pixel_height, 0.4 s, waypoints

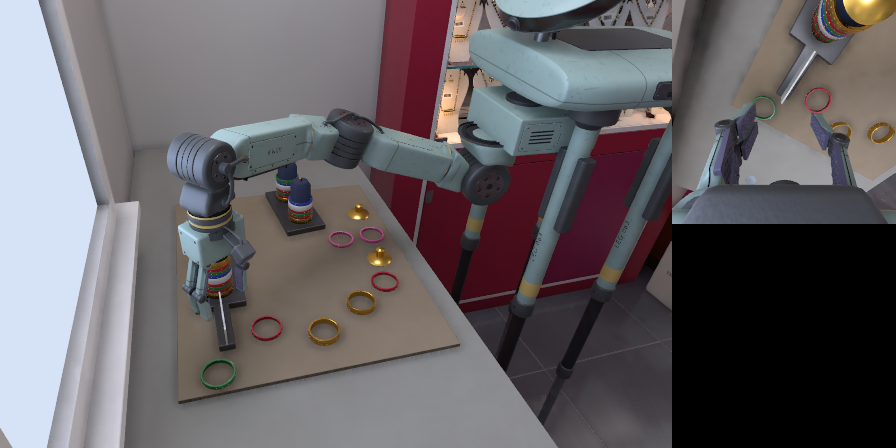R -167 547 584, 1 100 0, 66 -1 75, 69. Base. Camera 691, 2 56 83, 100 -4 0

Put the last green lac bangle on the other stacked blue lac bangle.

R213349074500505501500 B500500500
